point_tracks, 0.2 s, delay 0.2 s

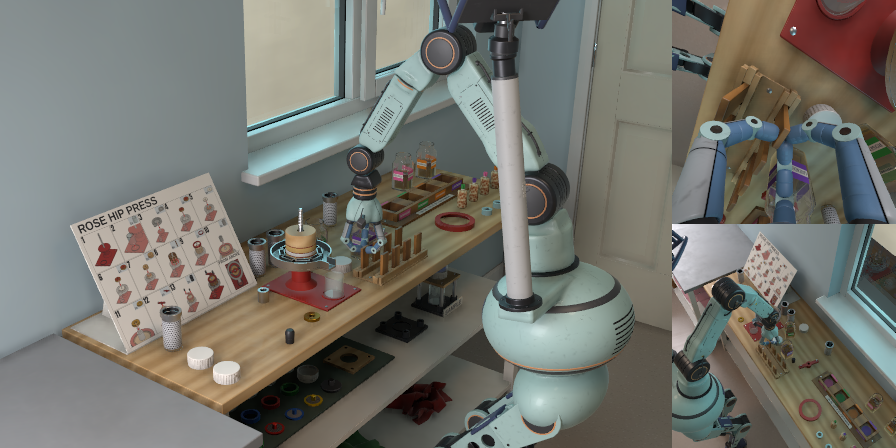R 70 69 2350, -1 92 39, -80 -24 55, 8, tips 0 -15 132, 8 6 132, -9 6 132. Base. Camera 1041, 1 -92 -39
0: (363.5, 206.4, 2.304)
1: (367.1, 251.7, 2.343)
2: (358.1, 248.9, 2.358)
3: (0.000, -0.015, 0.132)
4: (0.008, 0.006, 0.132)
5: (-0.009, 0.006, 0.132)
base: (0.000, 0.000, 0.000)

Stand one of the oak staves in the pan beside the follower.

0: (363.2, 191.9, 2.288)
1: (365.7, 237.4, 2.329)
2: (359.3, 235.4, 2.340)
3: (0.000, -0.009, 0.129)
4: (0.002, 0.002, 0.127)
5: (-0.004, 0.002, 0.127)
